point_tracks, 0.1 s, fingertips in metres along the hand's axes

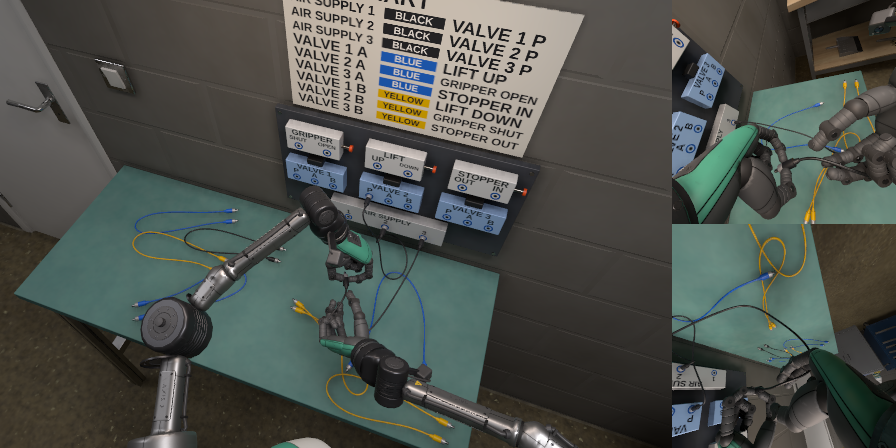R 15 158 944, -14 -80 58, -57 54 62, 29, tips 15 25 125, 23 69 125, 6 69 126, -10 40 66, -21 39 60. L 18 119 1004, -26 70 67, -94 -5 -33, 1, tips 19 -35 106, 22 -57 107, 7 -45 63, -10 -43 56, -22 -42 50. Base. Camera 1104, -1 -59 -80
0: (351.8, 359.8, 0.875)
1: (349.7, 296.2, 0.929)
2: (335.5, 306.9, 0.959)
3 thumb: (0.015, 0.025, 0.125)
4 index: (0.023, 0.069, 0.125)
5 middle: (0.006, 0.069, 0.126)
6 ring: (-0.010, 0.040, 0.066)
7 little: (-0.021, 0.039, 0.060)
10: (360.4, 241.2, 0.924)
11: (338.9, 278.9, 1.001)
12: (348.1, 279.0, 1.008)
13 thumb: (0.019, -0.035, 0.106)
14 index: (0.022, -0.057, 0.107)
15 middle: (0.007, -0.045, 0.063)
16 ring: (-0.010, -0.043, 0.056)
17 little: (-0.022, -0.042, 0.050)
base: (0.000, 0.000, 0.000)

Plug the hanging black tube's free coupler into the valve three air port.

0: (351.8, 359.8, 0.875)
1: (349.7, 296.3, 0.929)
2: (335.4, 306.9, 0.959)
4 index: (0.023, 0.068, 0.125)
5 middle: (0.007, 0.069, 0.126)
7 little: (-0.021, 0.039, 0.059)
10: (360.4, 241.2, 0.924)
11: (339.1, 278.9, 1.001)
12: (347.9, 278.9, 1.008)
13 thumb: (0.022, -0.043, 0.102)
14 index: (0.021, -0.047, 0.100)
17 little: (-0.021, -0.041, 0.051)
